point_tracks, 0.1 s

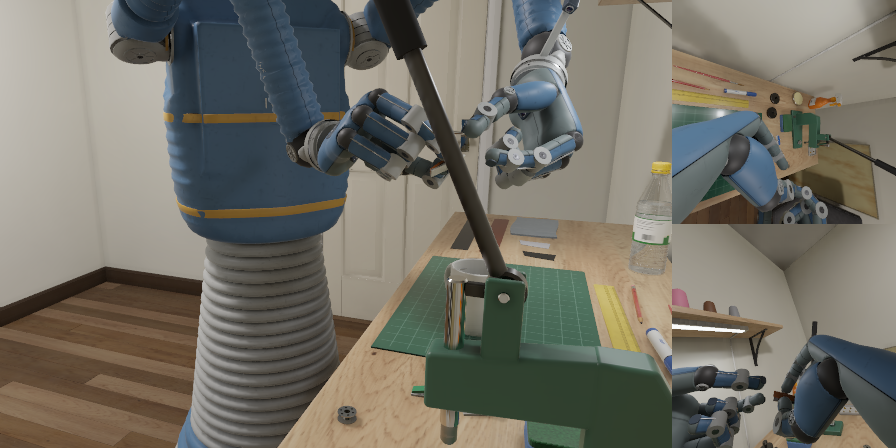R 153 -82 709, 78 48 -39, -23 -37 -90, 1, tips 29 54 176, 33 91 179, 11 72 102, -19 69 91. L 211 -113 721, -84 28 -47, -46 -83 33, 11, tips 27 -49 198, 29 -101 199, 11 -70 120, -18 -65 106. Camera 344, 0 -97 -24
0: (375.8, 126.4, 0.756)
1: (447.9, 166.5, 0.718)
2: (447.4, 159.2, 0.699)
3: (0.029, 0.054, 0.176)
4: (0.033, 0.091, 0.179)
5: (0.011, 0.072, 0.102)
6: (-0.019, 0.069, 0.091)
10: (544.1, 124.7, 0.777)
11: (481.5, 132.7, 0.726)
12: (493.8, 149.9, 0.716)
13: (0.027, -0.049, 0.198)
14: (0.029, -0.101, 0.199)
15: (0.011, -0.070, 0.120)
16: (-0.018, -0.065, 0.106)

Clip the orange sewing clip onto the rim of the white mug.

0: (375.7, 126.8, 0.756)
1: (448.1, 166.4, 0.718)
2: (447.6, 159.4, 0.700)
3: (0.030, 0.057, 0.175)
4: (0.033, 0.089, 0.177)
6: (-0.019, 0.068, 0.091)
10: (543.4, 124.8, 0.777)
11: (480.8, 132.9, 0.725)
12: (493.4, 150.4, 0.715)
15: (0.011, -0.070, 0.119)
